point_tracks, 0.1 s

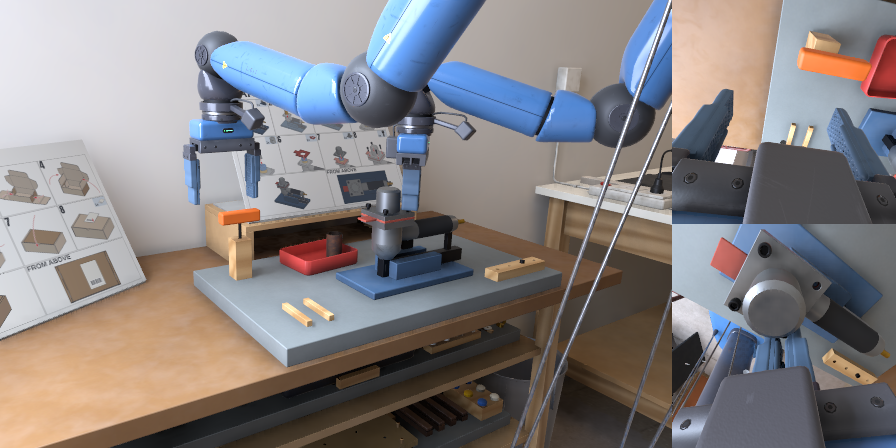R 131 -38 1031, -2 96 27, 20 -26 94, 8. L -190 -52 989, -2 96 27, 83 -13 54, 94. Base. Camera 419, 2 -96 -27
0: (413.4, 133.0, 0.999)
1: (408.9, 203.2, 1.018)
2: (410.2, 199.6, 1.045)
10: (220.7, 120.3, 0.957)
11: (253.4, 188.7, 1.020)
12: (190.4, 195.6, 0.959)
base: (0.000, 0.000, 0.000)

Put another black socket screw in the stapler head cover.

0: (413.0, 133.1, 0.999)
1: (408.2, 204.3, 1.010)
2: (410.4, 198.7, 1.052)
10: (220.6, 120.4, 0.957)
11: (253.3, 188.8, 1.020)
12: (190.3, 195.6, 0.959)
